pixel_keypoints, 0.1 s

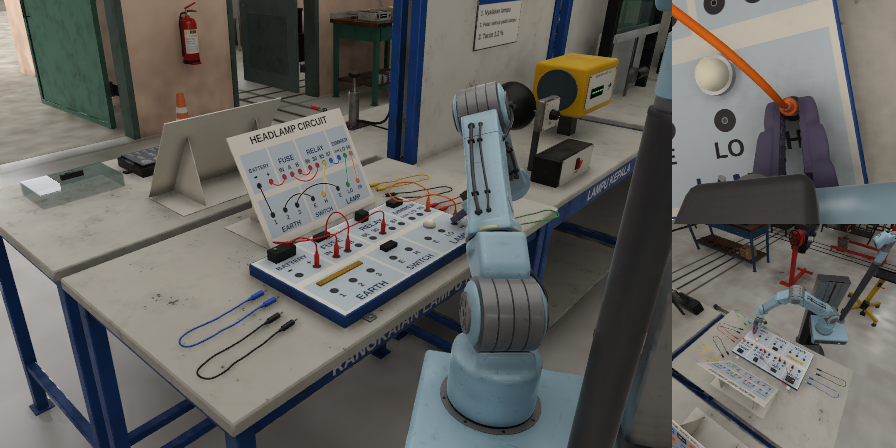R 319 -16 1524, -50 46 74, 70 -29 65, 10. Base. Camera 666, 0 -90 -43

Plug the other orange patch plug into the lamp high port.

R650455501616492503621488498 B500500500
